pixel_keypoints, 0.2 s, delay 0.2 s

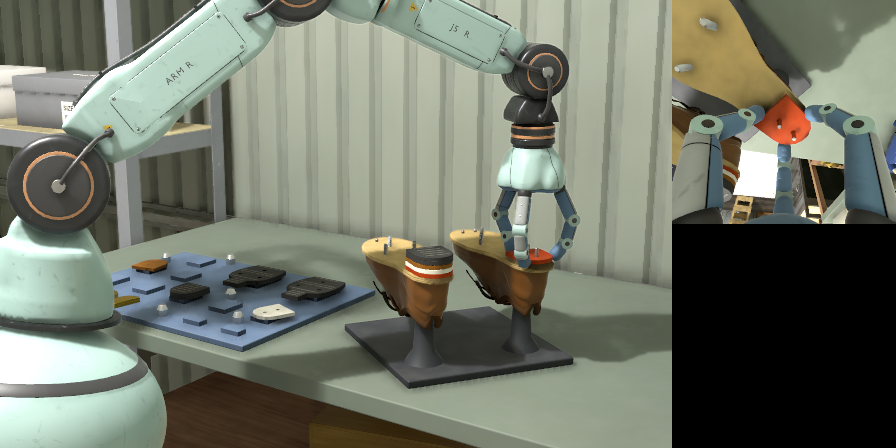R 271 38 1382, 2 98 22, 58 17 -80, 53, tips 0 -34 146, 30 18 146, -29 17 146. Base. Camera 1295, -1 -97 -23

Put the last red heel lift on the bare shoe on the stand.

R694413500671531502713548498t500496500i502502500m496502500
